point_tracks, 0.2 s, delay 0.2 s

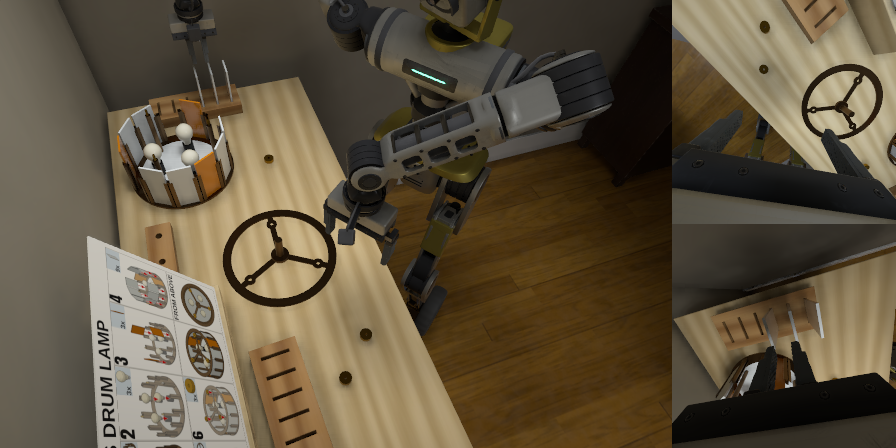R -370 -453 1269, -4 58 81, 96 -21 20, 22. L 40 34 866, -4 58 81, -84 -46 29, 110. Base. Camera 969, 4 -58 -81
0: (189.7, 15.1, 1.171)
1: (191.3, 57.7, 1.265)
2: (206.8, 55.5, 1.273)
10: (361.9, 201.2, 0.768)
11: (327.5, 224.8, 0.885)
12: (386.9, 258.1, 0.846)
base: (0.000, 0.000, 0.000)

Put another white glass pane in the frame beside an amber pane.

0: (198.0, 18.5, 1.200)
1: (199.4, 60.2, 1.293)
2: (214.4, 57.6, 1.302)
10: (361.7, 201.3, 0.768)
11: (327.3, 224.9, 0.884)
12: (386.7, 258.2, 0.846)
